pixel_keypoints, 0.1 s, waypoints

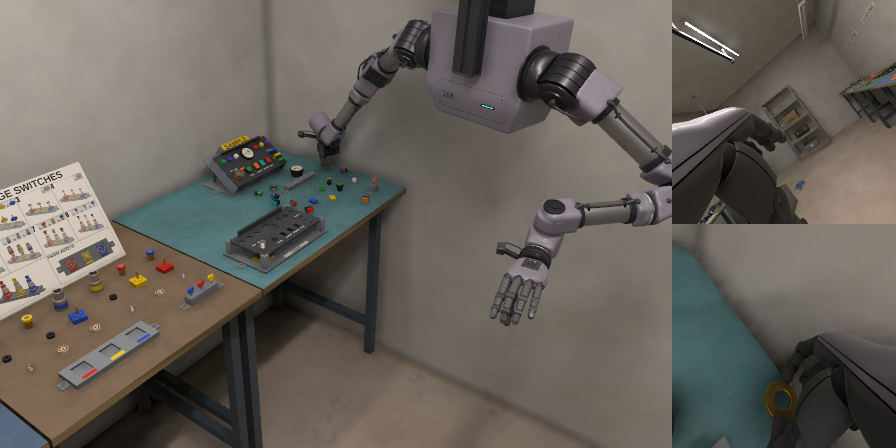R -43 -238 2353, 0 87 50, 22 -49 84, 21, tips 14 22 109, 23 71 109, 5 45 63, -12 42 56, -28 40 51. L 334 186 1209, -33 94 -11, 38 24 89, 96, tips 15 12 123, 26 -105 124, 5 -106 125, -16 -106 122, -40 -102 103. Base. Camera 981, 1 -87 -49

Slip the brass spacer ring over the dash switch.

R481355493484400498484396493t504525490i498477488m500500500r500500500l500500500 L683553500 B500501500
